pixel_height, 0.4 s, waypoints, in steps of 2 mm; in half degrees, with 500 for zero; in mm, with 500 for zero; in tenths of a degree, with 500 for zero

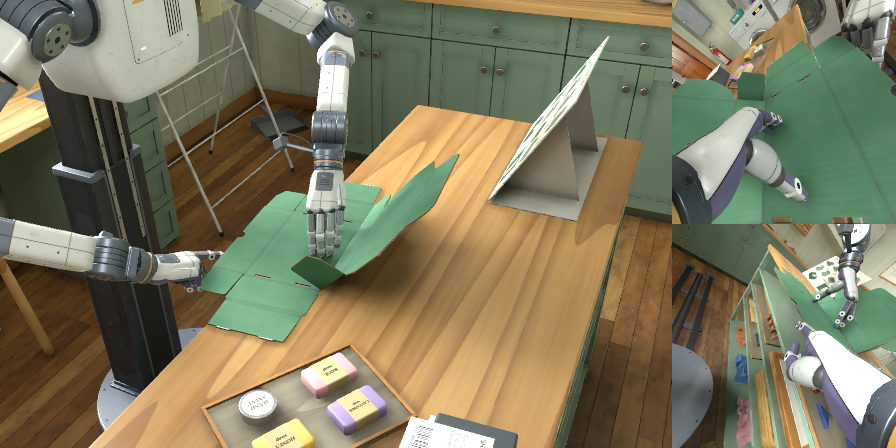R -317 885 1112, 22 96 15, 79 -26 55, 0, tips 25 83 87, 27 143 97, 6 40 64, -10 38 59, -21 38 54. L -60 810 1194, 1 100 -4, 12 4 99, 96, tips 14 15 122, 21 -106 124, 3 -106 124, -13 -107 122, -28 -103 103. Base. Camera 1624, -2 55 84, 100 3 0

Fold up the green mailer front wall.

R200271398498506504500t500500500i499501497m500500500r500500500l498500501 L319240399503500501500t501495502m502499502r500500500l500499500 B500500500
